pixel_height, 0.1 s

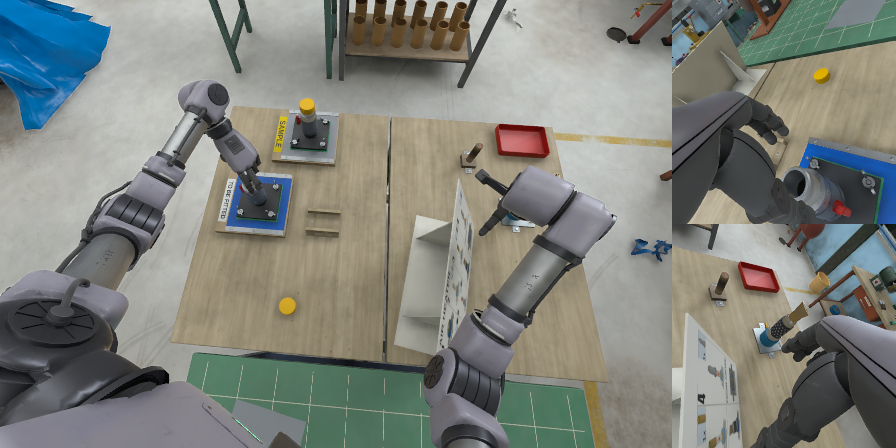R 367 607 252, -4 99 -13, 80 11 59, 96, tips 15 -12 123, 26 105 124, 5 106 125, -16 106 122, -40 102 103. L -257 721 419, -3 100 -1, -69 -1 73, 80, tips 15 1 124, 25 -94 125, 5 -94 125, -11 -40 66, -27 -38 60. Base. Camera 924, 0 93 36, 100 0 0

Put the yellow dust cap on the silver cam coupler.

R500217317t500500500i500500500r500500500 L243183206495482503502t500501500i500499500m500499500r500500500l500499499 B500500500
